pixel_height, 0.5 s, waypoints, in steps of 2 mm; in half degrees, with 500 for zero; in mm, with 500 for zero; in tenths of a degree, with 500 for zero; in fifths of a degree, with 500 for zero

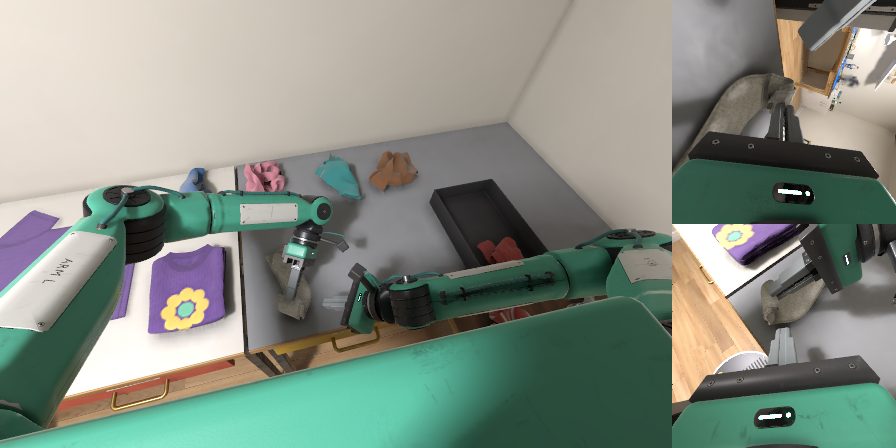R -15 640 239, -73 65 24, 30 -1 95, 0. L -107 654 267, -25 51 -82, -15 -86 -49, 4. Base. Head -12 54. Camera 1512, 0 81 59, 100 0 0

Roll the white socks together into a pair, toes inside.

R329301436 L291292427499500501501 B500500500
